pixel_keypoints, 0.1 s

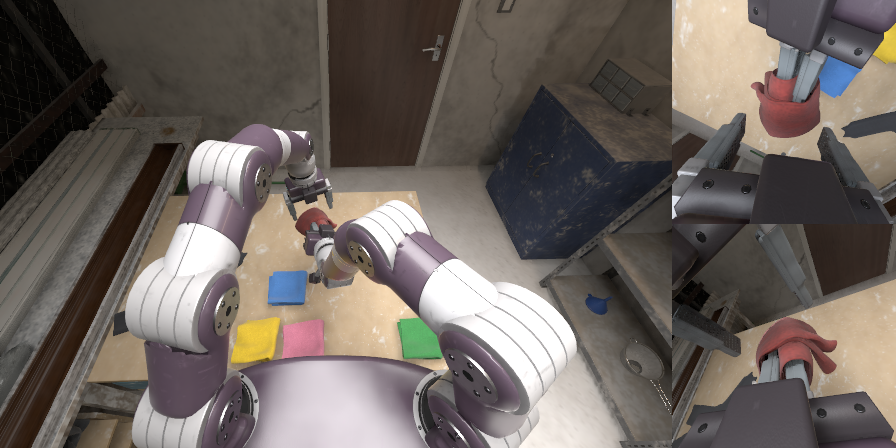R -56 7 819, -26 -44 86, 94 6 32, 10. L -68 -43 811, 8 56 82, -94 32 -13, 94. Base. Head 0 52. Camera 1783, 0 -62 -79

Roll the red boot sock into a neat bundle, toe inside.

R489534500476501502482502498 L467437518455489514493471514 B500500500
